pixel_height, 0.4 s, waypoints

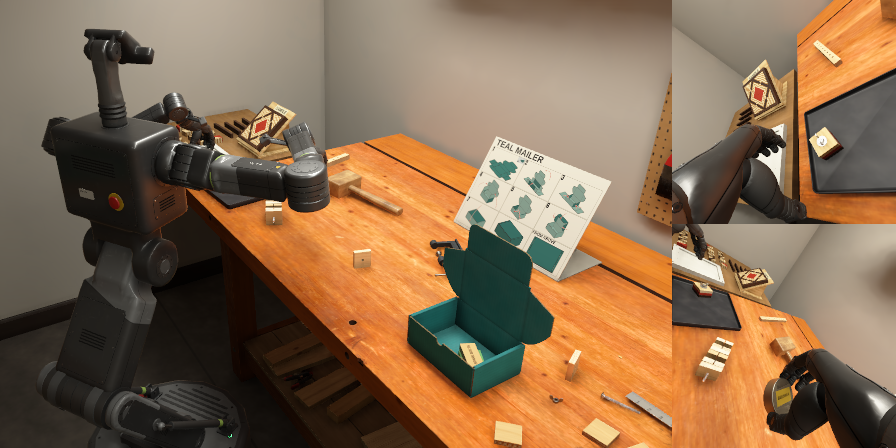R -86 734 1693, 3 98 17, 21 -17 96, 47, tips 15 15 124, 20 77 125, 4 77 126, -13 75 121, -28 73 109. L -477 797 2083, -11 99 11, -52 4 -85, 82, tips 15 2 125, 21 -95 126, 4 -95 125, -13 -96 122, -28 -97 106. Base. Camera 934, 0 46 89, 100 0 0

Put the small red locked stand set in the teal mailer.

R306177200500500500485t501513498i500491499m501496499r500501500l500500500 L224162081498502505499t500500500i500500500m500500500r500500500l500500501 B500500500
